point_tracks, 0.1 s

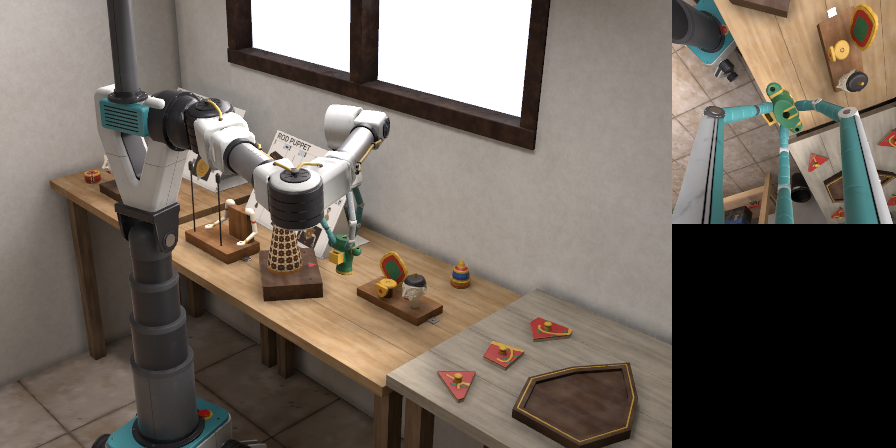R 19 41 1941, 1 91 42, 98 7 -17, 33, tips 0 -23 198, 22 12 200, -19 11 199. Base. Camera 1104, 0 -91 -42
0: (342.7, 193.3, 1.891)
1: (332.0, 239.4, 1.946)
2: (354.2, 241.0, 1.936)
3: (0.000, -0.023, 0.198)
4: (0.022, 0.012, 0.200)
5: (-0.019, 0.011, 0.199)
base: (0.000, 0.000, 0.000)

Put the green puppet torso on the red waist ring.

0: (326.4, 166.9, 1.925)
1: (319.5, 212.6, 1.981)
2: (334.6, 214.7, 1.969)
3: (0.000, -0.010, 0.195)
4: (0.000, 0.000, 0.192)
5: (0.000, 0.004, 0.193)
